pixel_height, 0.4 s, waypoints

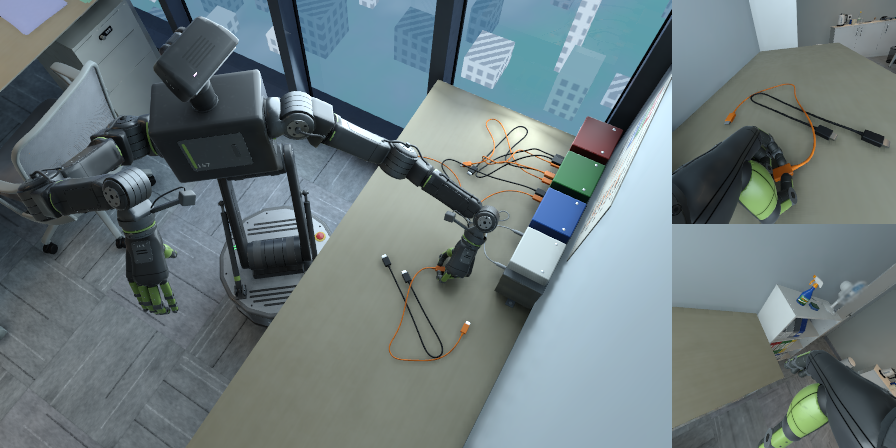R -413 1001 382, 0 100 0, 10 0 -99, 96, tips 15 -12 123, 21 106 124, 4 106 125, -13 107 122, -28 104 102. L 182 1527 592, -47 88 9, 18 -1 98, 4, tips 18 -32 107, 19 -59 108, 7 -45 63, -10 -43 56, -22 -42 51. Base. Camera 1526, -7 89 44, 100 8 0

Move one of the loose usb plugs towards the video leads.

R171280525 L438269000500500500505t500505500i499496500m500500500r500501500l500500500 B500500500
